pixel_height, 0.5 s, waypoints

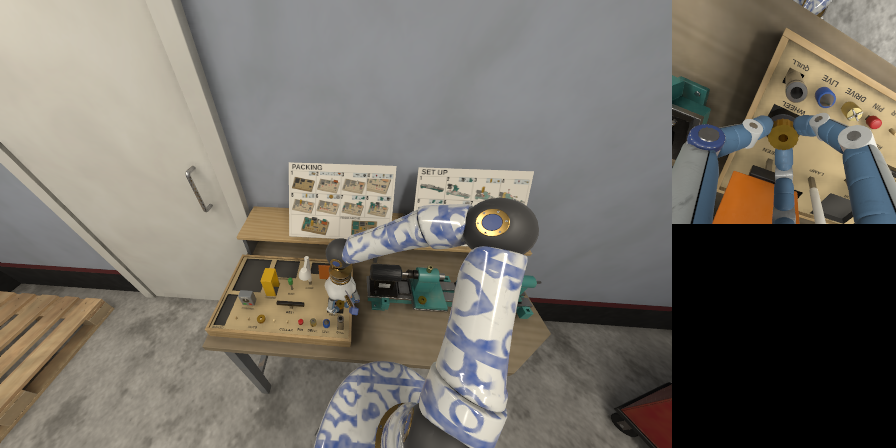R 14 679 368, 1 100 1, -99 1 12, 22, tips 0 -20 146, 17 9 146, -16 9 146. Base. Head 4 42. Camera 811, 0 67 74, 100 0 0

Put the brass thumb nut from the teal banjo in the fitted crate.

R280311098500486500484t500510496i489492494m510494495 B500500500
